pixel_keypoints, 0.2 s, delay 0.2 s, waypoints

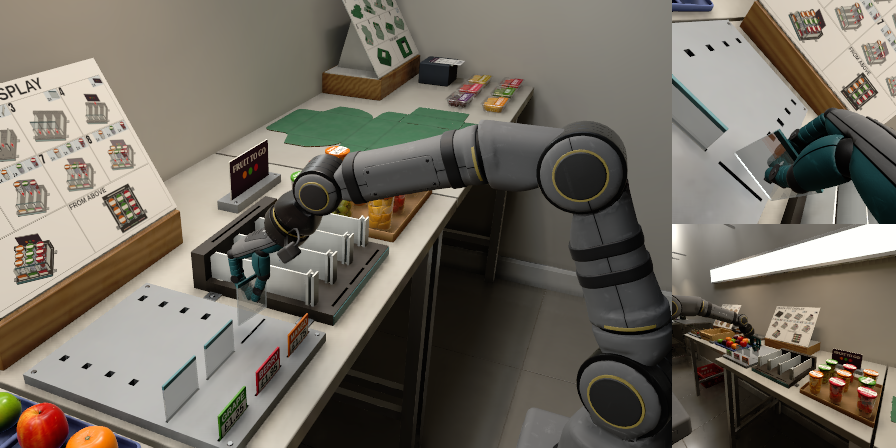R -122 101 958, -2 89 45, -91 -20 36, 0, tips 13 34 105, 18 46 106, 3 45 106. Base. Camera 1401, 2 -89 -45

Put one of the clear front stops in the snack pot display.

R447411538455525536443521535t502512495i499492497m501494497 B500500500
